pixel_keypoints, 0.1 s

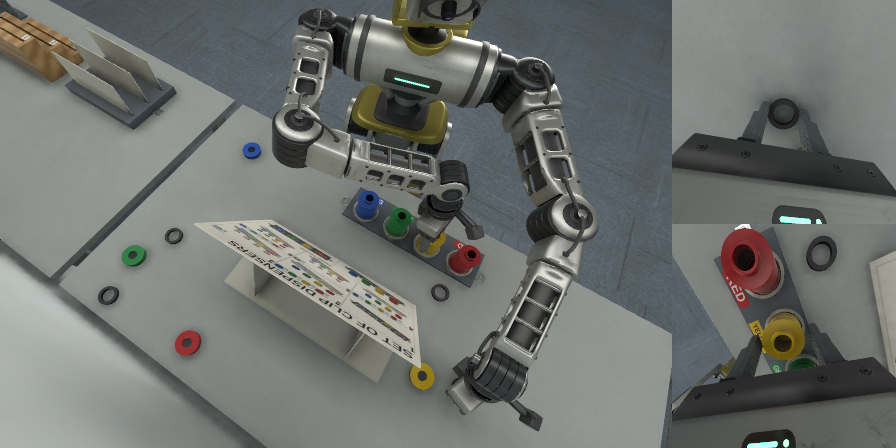R 233 31 740, 11 53 84, -67 67 -33, 65. L 272 351 653, 8 56 83, -83 49 -26, 40. Base. Camera 744, 4 -41 -91

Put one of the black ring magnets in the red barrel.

R607468470608495475587531474 L648726481621750485637728482 B500500500
